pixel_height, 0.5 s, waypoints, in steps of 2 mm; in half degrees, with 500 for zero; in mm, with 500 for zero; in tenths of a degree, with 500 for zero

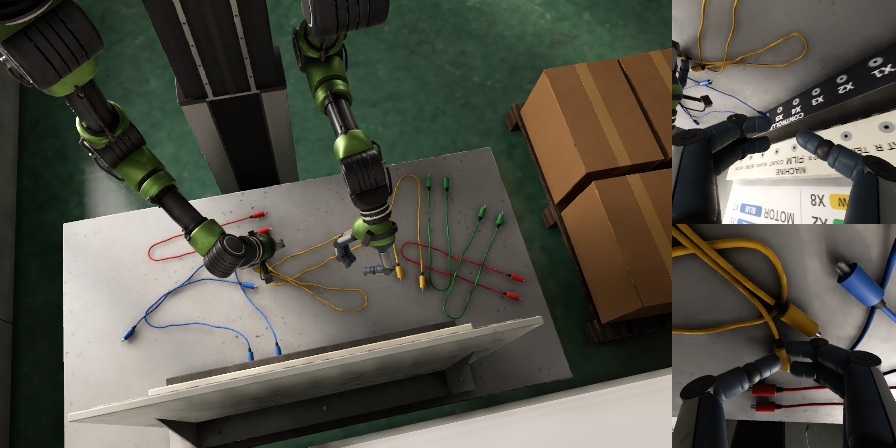R -194 1298 441, -9 98 20, -90 0 -43, 6, tips 0 -12 128, 12 10 131, -12 13 130. L 47 1092 339, -29 85 -44, 83 0 -56, 24, tips 0 21 129, 12 -20 131, -12 -20 131. Base. Camera 2153, 0 93 38, 100 0 0

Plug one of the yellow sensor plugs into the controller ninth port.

R264248438500500500494t500510494i500489493m500491495 L356268531500500500501t500500500i500500500m500500500
